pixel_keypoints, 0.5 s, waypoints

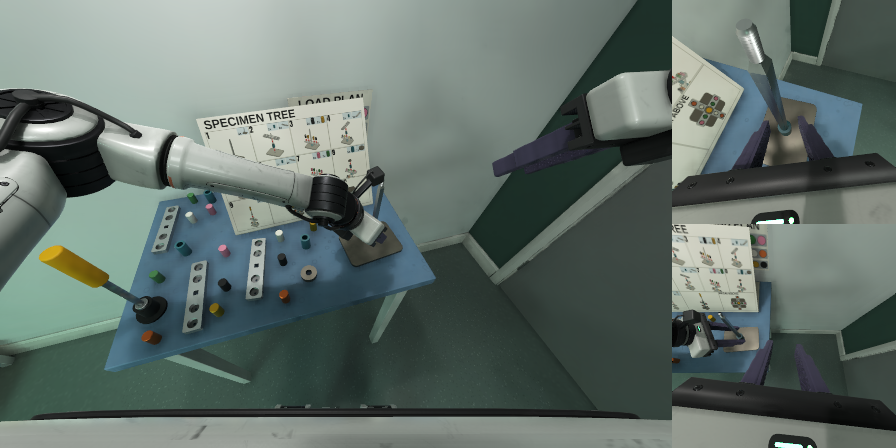R 281 -90 346, -8 9 99, 99 -11 9, 41. L 93 19 576, 42 22 88, 69 55 -47, 52. Base. Head 0 50. Camera 1307, 0 -64 -76

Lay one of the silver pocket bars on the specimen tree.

R784349500661414499697409500 L481492374513522413488501405 E499499
